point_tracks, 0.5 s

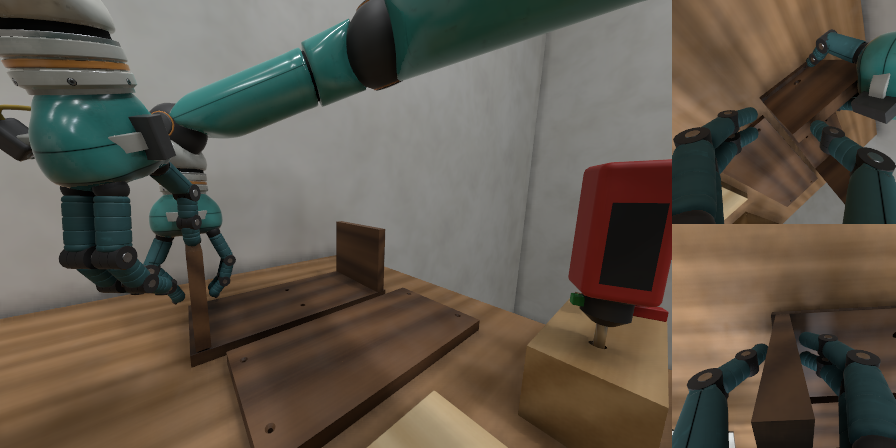R -218 101 350, 2 99 14, 83 -10 55, 31, tips 0 -24 146, 12 24 147, -12 23 147. L -173 32 235, 0 85 53, 2 -53 84, 54, tips 0 36 145, 12 -35 147, -12 -35 147. Base. Camera 203, 0 -99 -14
0: (186.6, 211.0, 0.334)
1: (175.8, 291.8, 0.336)
2: (213.7, 283.5, 0.364)
3: (0.000, -0.024, 0.146)
4: (0.012, 0.024, 0.147)
5: (-0.012, 0.023, 0.147)
10: (107.0, 132.1, 0.170)
11: (189.9, 233.4, 0.266)
12: (143.2, 280.5, 0.203)
13: (0.000, 0.036, 0.145)
14: (0.012, -0.035, 0.147)
15: (-0.012, -0.035, 0.147)
base: (0.000, 0.000, 0.000)

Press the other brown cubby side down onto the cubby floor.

0: (187.4, 221.6, 0.335)
1: (176.8, 301.9, 0.338)
2: (214.0, 293.0, 0.366)
10: (108.6, 152.9, 0.172)
11: (190.4, 246.4, 0.267)
12: (144.7, 296.7, 0.205)
13: (0.000, 0.037, 0.145)
